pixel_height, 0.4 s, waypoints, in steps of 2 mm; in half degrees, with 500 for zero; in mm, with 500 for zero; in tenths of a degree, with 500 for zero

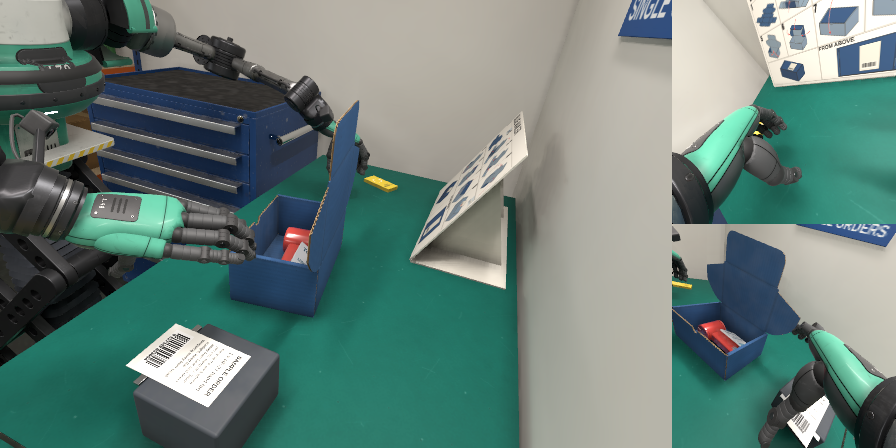R -157 284 397, 25 90 37, 95 -31 11, 96, tips 15 -35 107, 21 128 108, 4 129 109, -12 129 105, -30 124 84. L 61 353 926, 11 99 -2, -92 9 -39, 65, tips 15 -7 124, 21 -87 125, 4 -87 125, -12 -88 122, -27 -86 110. Base. Camera 1244, 4 48 88, 100 -9 0

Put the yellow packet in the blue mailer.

R187259480t500499499m500501500l500500500 L376172424492471504499t500500500i500500500m500500500r500500500l499497499 B500500500
